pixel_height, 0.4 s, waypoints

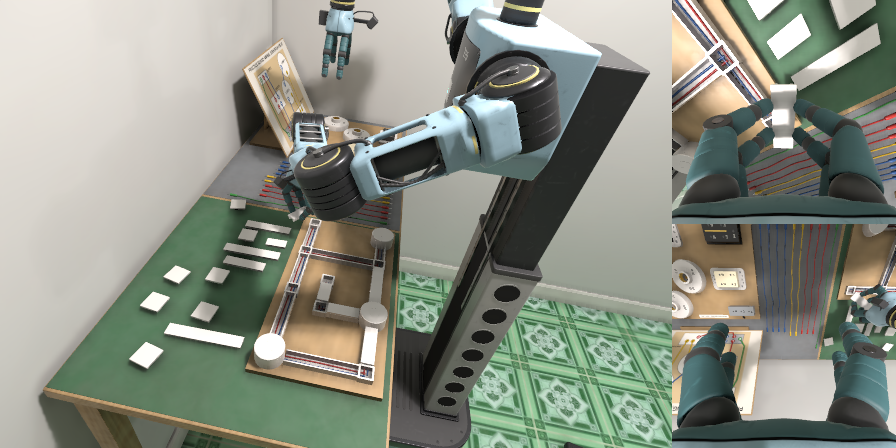R 32 297 1049, 0 100 0, -15 0 -99, 112, tips 19 -66 131, 19 66 131, -19 66 131, -19 -66 131. L -24 582 790, 0 100 0, -75 0 66, 18, tips 19 17 130, 19 -18 131, -19 -18 131, -19 17 130. Base. Camera 658, 6 62 79, 99 -10 0

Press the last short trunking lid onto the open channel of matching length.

R335065360 L308215076500463500485t500480491i500531483m500531483r500470483 B500500500
